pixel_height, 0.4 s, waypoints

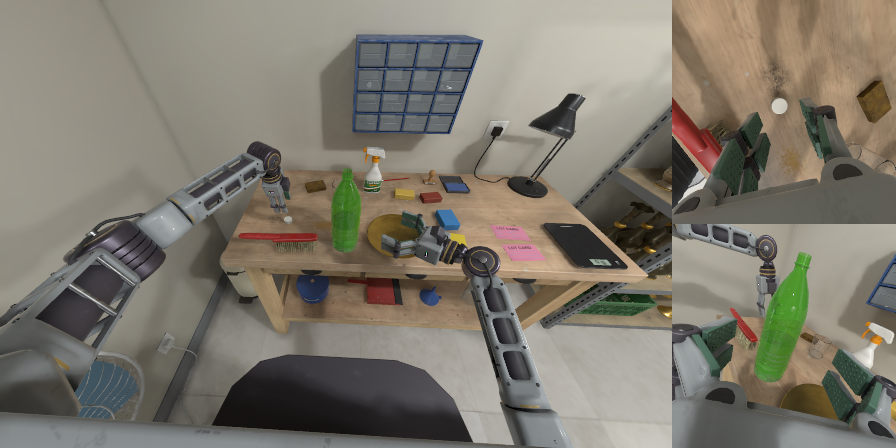R 166 474 457, -78 11 62, 63 0 78, 112. L -206 547 667, 2 96 27, 7 -27 96, 52. Camera 668, 0 71 71, 100 0 0

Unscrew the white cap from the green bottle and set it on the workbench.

R392228194500500499500 L276195176507500499560
